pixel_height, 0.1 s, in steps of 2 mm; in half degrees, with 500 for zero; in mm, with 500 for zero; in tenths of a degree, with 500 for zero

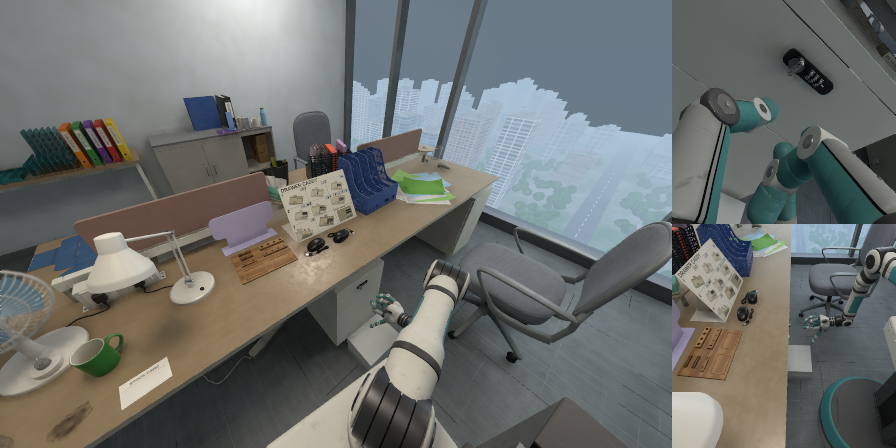R 195 955 653, -61 25 76, 79 22 57, 27, tips 0 -21 147, -20 7 93, 13 18 146, -13 18 147, -117 -38 125. Base. Camera 1551, 0 60 80, 100 0 0

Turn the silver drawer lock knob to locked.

done
